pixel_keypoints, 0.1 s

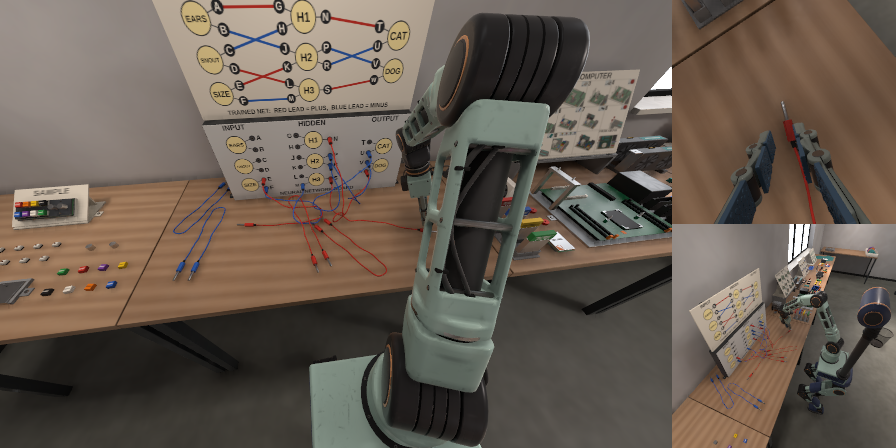R 294 -26 736, 37 68 63, -19 72 -67, 26. Base. Head -7 47. Camera 592, 0 -68 -73

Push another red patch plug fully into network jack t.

R583449511587484510588498510 E500500
